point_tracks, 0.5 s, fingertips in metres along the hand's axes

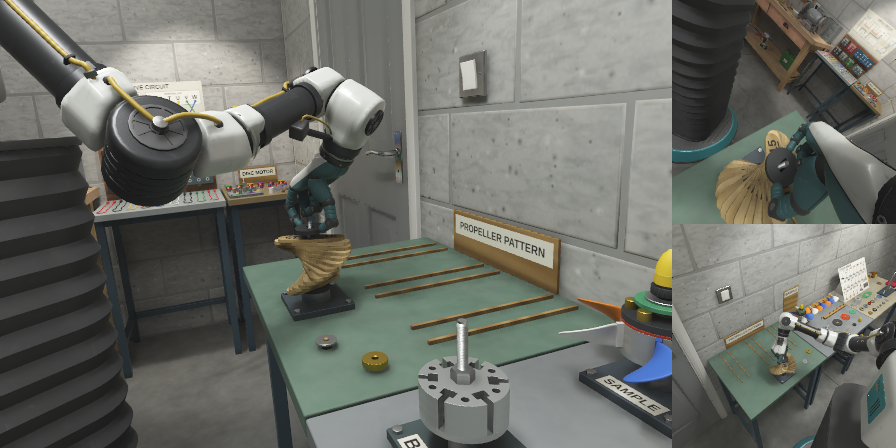R -44 11 782, 4 99 16, -69 -9 72, 32, tips 16 14 111, 15 79 111, 7 45 63, -10 43 56, -22 42 51. Base. Camera 322, -7 -97 -22
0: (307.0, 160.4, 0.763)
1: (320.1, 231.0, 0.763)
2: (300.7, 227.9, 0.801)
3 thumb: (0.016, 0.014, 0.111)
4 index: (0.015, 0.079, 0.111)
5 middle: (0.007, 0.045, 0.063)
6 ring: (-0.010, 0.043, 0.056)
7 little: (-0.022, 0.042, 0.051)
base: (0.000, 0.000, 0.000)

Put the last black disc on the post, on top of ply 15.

0: (307.4, 163.8, 0.764)
1: (321.1, 234.3, 0.763)
2: (300.6, 230.9, 0.804)
3 thumb: (0.016, 0.012, 0.115)
4 index: (0.015, 0.082, 0.117)
6 ring: (-0.010, 0.044, 0.056)
7 little: (-0.022, 0.042, 0.050)
